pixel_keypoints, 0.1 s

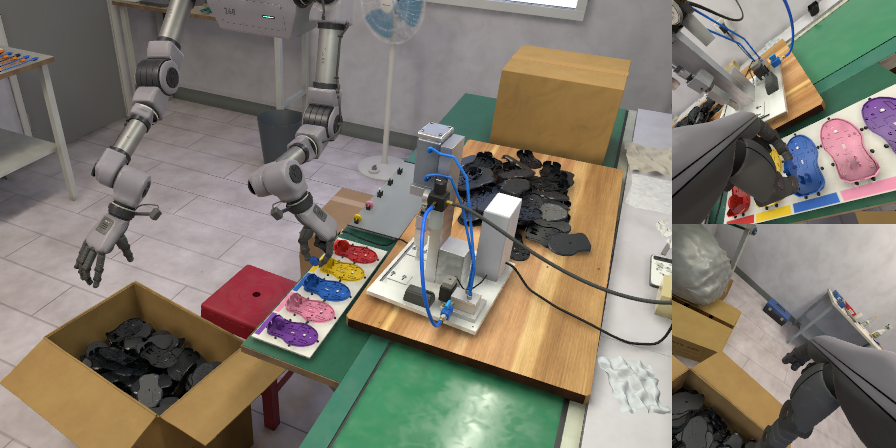R -555 113 1504, -11 81 57, -52 44 -73, 96, tips 15 -12 123, 26 105 124, 5 106 125, -16 106 122, -40 102 103. L -50 83 1478, -16 80 58, -96 -25 9, 10, tips 16 -29 124, 22 -63 125, 5 -45 62, -12 -43 56, -28 -40 51. Base. Camera 963, 2 -84 -53

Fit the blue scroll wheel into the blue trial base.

R273508502 L486489502475547501483551502t503488497i499511496m500500500r500501501l500500500 B499500499
